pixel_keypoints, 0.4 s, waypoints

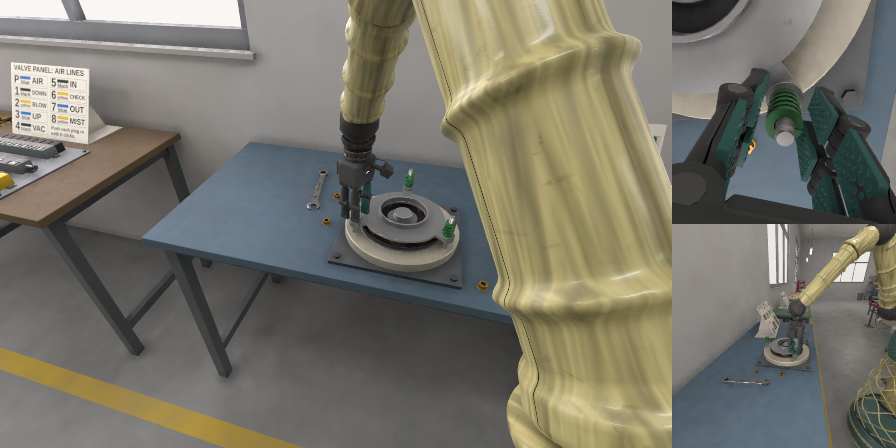R 50 -37 844, 0 78 62, -59 50 -63, 34. Base. Camera 609, 0 -78 -62

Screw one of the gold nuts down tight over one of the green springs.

R520407490525462494511479488 B500500500
